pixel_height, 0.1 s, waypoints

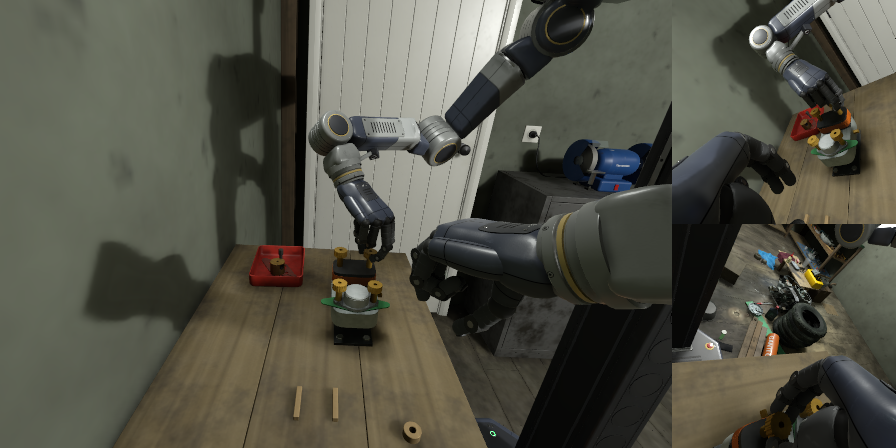R 85 295 567, 0 100 1, 70 1 -71, 17, tips 14 31 124, 24 63 125, 6 63 125, -10 40 62, -21 39 56. L 127 203 278, -16 95 26, 50 31 -81, 32, tips 15 -23 124, 24 -70 126, 7 -70 125, -10 -40 66, -21 -39 60. Base. Camera 430, 2 39 92, 100 -6 0

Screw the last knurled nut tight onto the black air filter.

R370250135499555500486t503517495i499493498m500493497r500500497l501500499 L446305227500500500501t501501500i500500500m500500500r500500499l501500500 B500500500
